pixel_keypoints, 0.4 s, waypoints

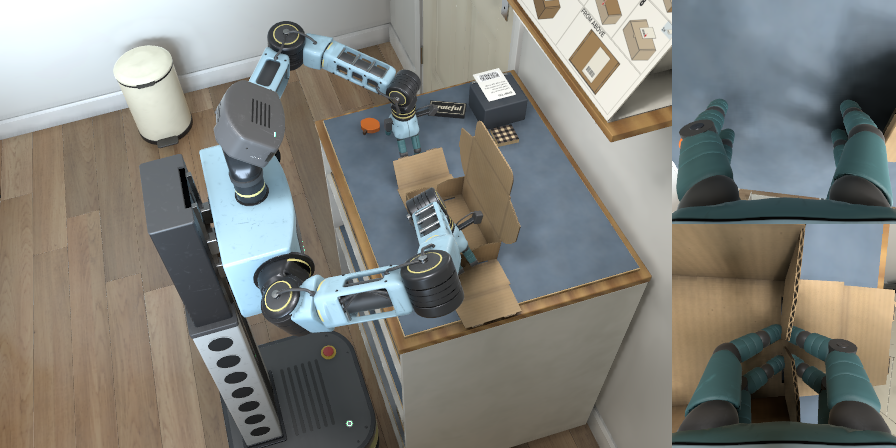R 296 88 1665, 48 55 68, 27 64 -72, 0, tips 19 -7 128, 19 6 126, -19 8 128, -19 -5 126. L 177 -202 1909, 7 55 83, 30 79 -54, 112, tips 18 66 131, 19 -66 131, -19 -66 131, -19 65 132. Base. Camera 1422, -10 -61 -78

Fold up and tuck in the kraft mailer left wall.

R608518505625556505629565505t500515492i500480488m500477486r500519489 L565357487575431487557376488t500500500i500500500m500500500r500501499 B500500500
